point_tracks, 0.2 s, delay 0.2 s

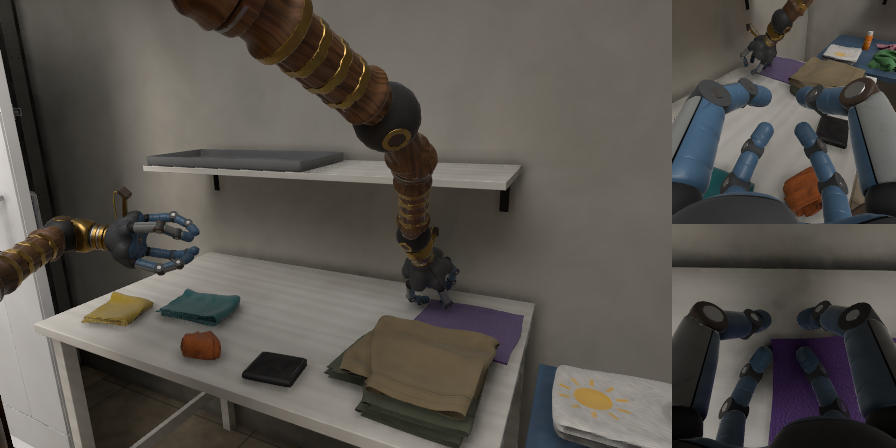R 282 192 1267, 35 59 73, 39 61 -69, 46, tips 0 -32 179, 33 0 179, 1 33 178, -33 -1 179. L -341 46 1042, 99 8 6, 9 -50 -86, 44, tips 0 32 179, 32 0 179, 0 -32 179, -32 0 179. Base. Camera 545, -3 -97 -25
0: (426.5, 269.2, 1.180)
1: (428.9, 282.9, 1.290)
2: (441.6, 299.6, 1.245)
3: (0.000, -0.032, 0.179)
4: (0.033, 0.000, 0.179)
5: (0.001, 0.033, 0.178)
6: (-0.033, -0.001, 0.179)
10: (134.9, 238.8, 1.035)
11: (185.1, 236.5, 1.014)
12: (190.3, 249.3, 1.069)
13: (0.000, 0.032, 0.179)
14: (0.032, 0.000, 0.179)
15: (0.000, -0.032, 0.179)
16: (-0.032, 0.000, 0.179)
base: (0.000, 0.000, 0.000)

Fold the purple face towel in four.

0: (426.7, 271.0, 1.177)
1: (430.4, 286.4, 1.282)
2: (440.7, 299.6, 1.246)
3: (0.000, -0.024, 0.179)
4: (0.025, 0.000, 0.179)
5: (0.000, 0.026, 0.179)
6: (-0.025, 0.000, 0.179)
10: (134.8, 238.9, 1.035)
11: (185.0, 236.4, 1.014)
12: (190.3, 249.4, 1.069)
13: (0.000, 0.031, 0.178)
